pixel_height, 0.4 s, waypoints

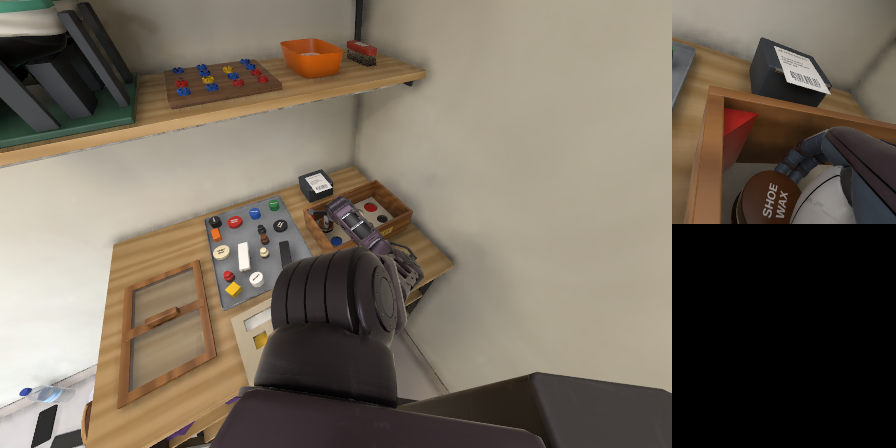R -37 640 568, -23 97 0, 8 2 100, 49, tips 13 7 105, 20 69 105, 5 69 105, -8 36 47, -18 35 43. Base. Head -83 49. Camera 684, 0 75 66, 100 0 0

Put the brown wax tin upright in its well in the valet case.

R325222038500500498485t501513499i499493499m500493499r500500500l500500500 B500500500
